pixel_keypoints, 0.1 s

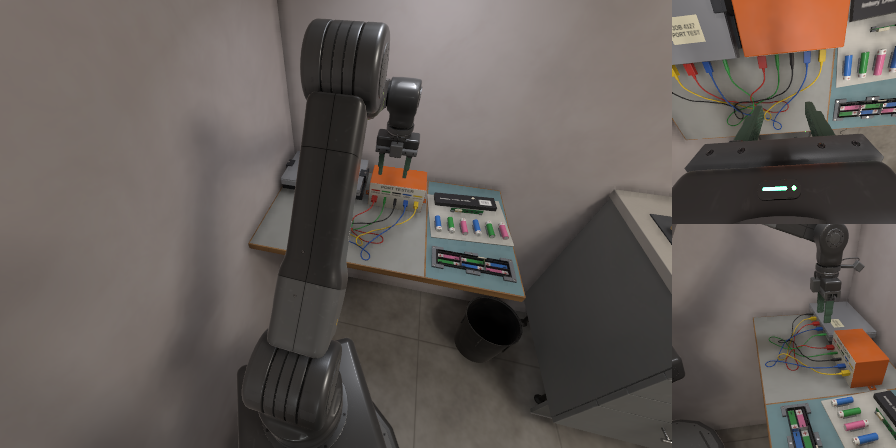R 168 -155 855, 1 68 73, 97 17 -17, 60. Camera 1516, 0 -70 -72

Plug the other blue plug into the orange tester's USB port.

R559360491540414489567419489
